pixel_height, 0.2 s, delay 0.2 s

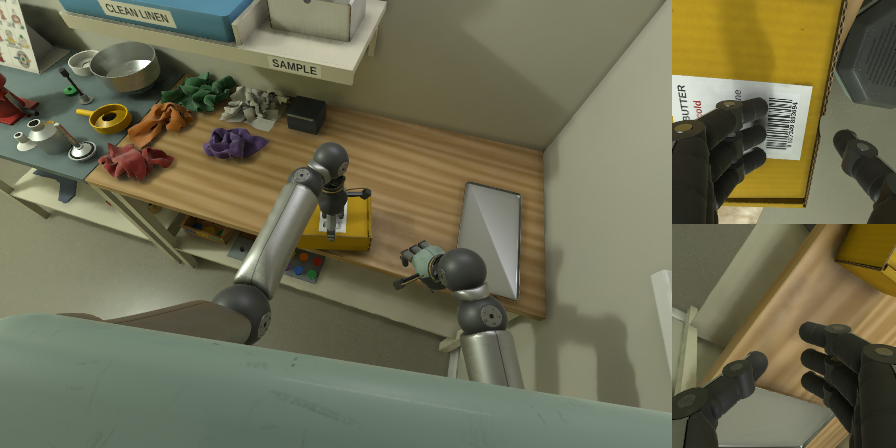R 201 702 299, -5 91 41, -44 -39 81, 25, tips 0 -22 145, 23 21 146, 0 21 146, -23 21 147. L -10 728 447, 1 100 -3, -4 -3 -100, 53, tips 0 49 145, 23 -21 147, 0 -22 147, -23 -21 147. Base. Head 8 59. Camera 838, 0 86 51, 100 0 0

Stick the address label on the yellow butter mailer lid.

R418266135500500500501t500500500i500500500m500500500r500500500 L331226098500500500499t500500500i500500500m500500500r500500500 B500500500
